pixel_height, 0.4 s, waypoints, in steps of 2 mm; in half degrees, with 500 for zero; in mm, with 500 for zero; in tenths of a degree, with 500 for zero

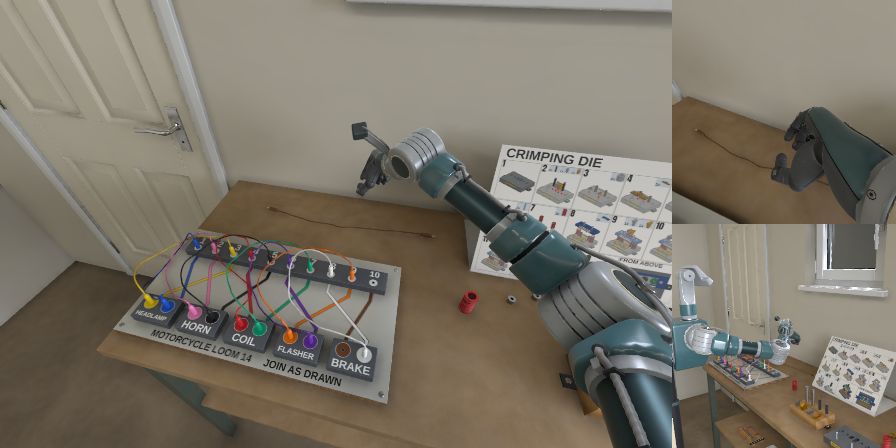R 57 414 567, -45 88 15, 22 -6 97, 11, tips 18 28 106, 17 65 108, 6 43 74, -10 40 66, -21 39 60. Base. Camera 1430, 0 69 72, 100 0 0

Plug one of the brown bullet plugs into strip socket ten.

R361180508497519511501t500499500i499500500m500500500r500500500l501500499 B500500500
